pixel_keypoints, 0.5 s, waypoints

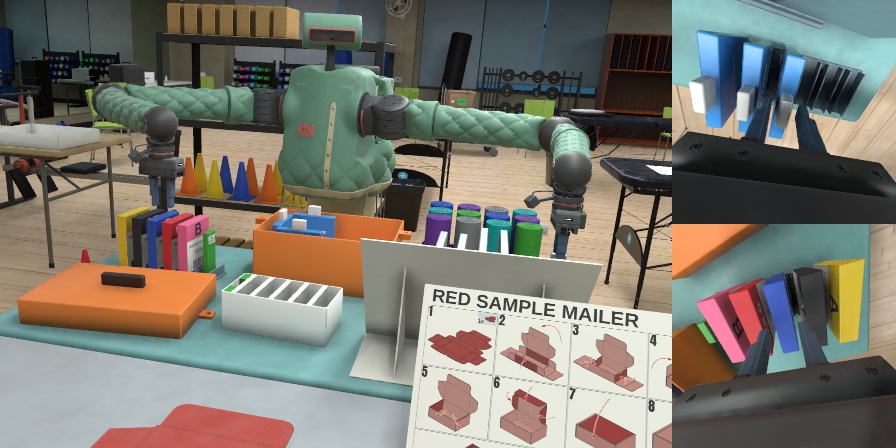R -460 -58 1572, -4 96 27, -95 -13 30, 36. L 531 78 1413, -5 96 27, 22 -25 94, 32. Camera 586, 5 -96 -27

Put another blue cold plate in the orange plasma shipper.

R326399500336468500318464500 L727476501719546490720550511
